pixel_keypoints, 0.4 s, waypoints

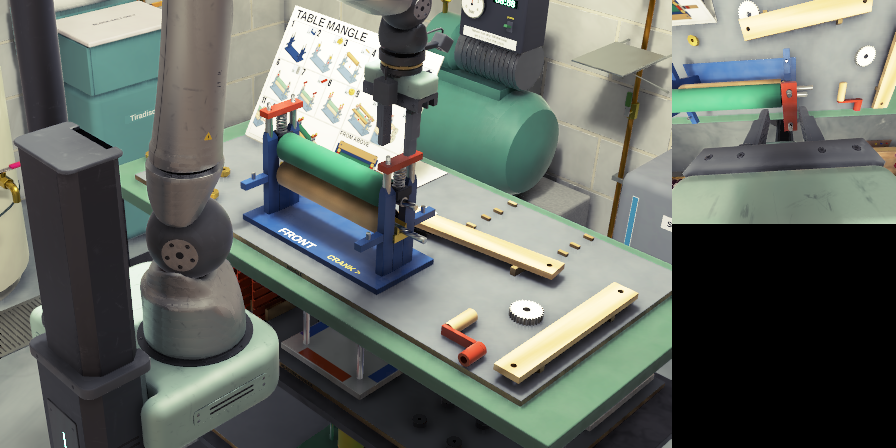R 95 -127 1552, -2 86 50, 72 36 -59, 42. Base. Camera 904, 2 -87 -50

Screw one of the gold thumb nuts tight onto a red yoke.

R498192548480294541514303551 B500500500
